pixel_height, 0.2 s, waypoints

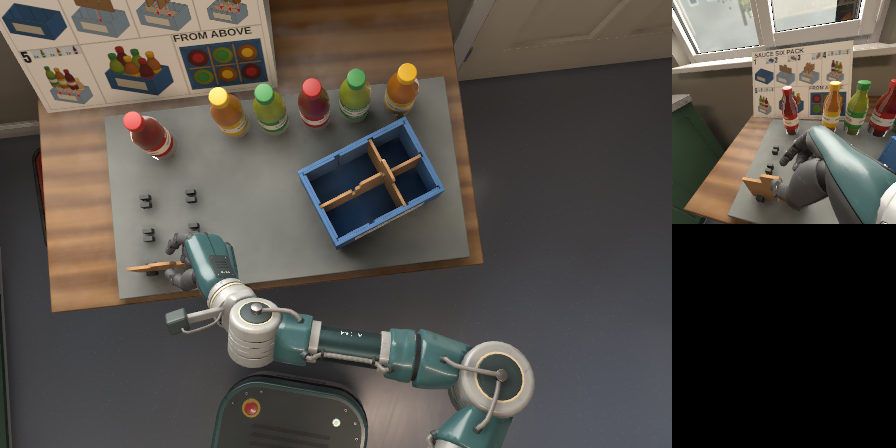R -261 1013 50, -69 73 -1, -3 -1 100, 11, tips 15 29 124, 15 65 125, 7 44 74, -10 40 66, -21 39 59. Base. Camera 1155, 0 99 11, 100 0 0

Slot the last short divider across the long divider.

R171261138500500500501t500500500i500500500m500500500r500500500l500500500 B500500500
